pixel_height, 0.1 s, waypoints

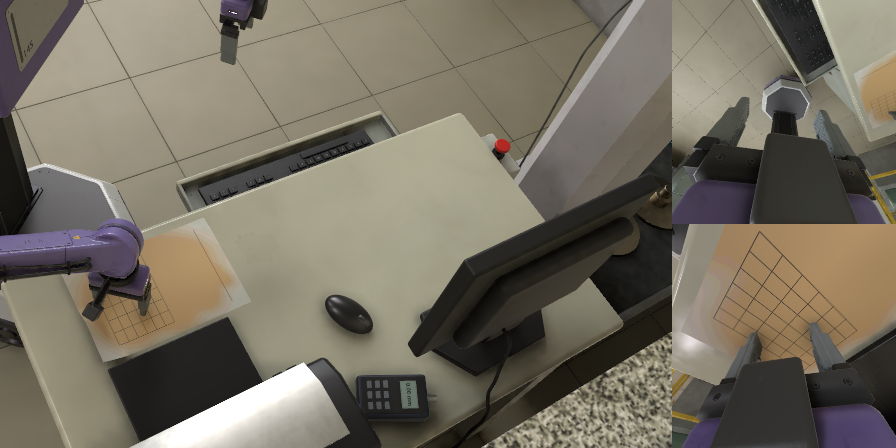R -159 1312 612, 0 100 0, 99 0 -16, 70. L 3 1049 1056, 0 100 0, -25 0 -97, 94. Camera 1325, 16 84 53, 98 -18 0

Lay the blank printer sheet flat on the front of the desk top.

R119305007500501500501 L236038277500500500500
